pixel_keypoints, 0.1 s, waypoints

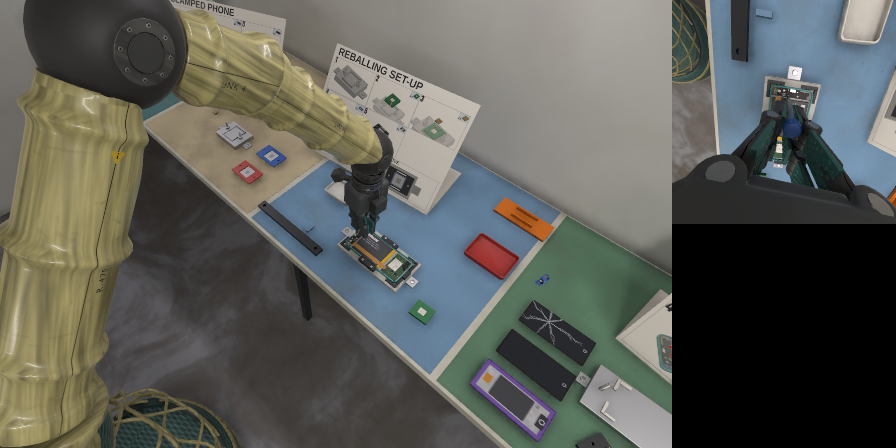R 63 2 931, 0 59 81, 79 -50 36, 8. Base. Camera 856, -1 -58 -81

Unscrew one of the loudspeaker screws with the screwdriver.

R530447502524502502531494501 B500500500
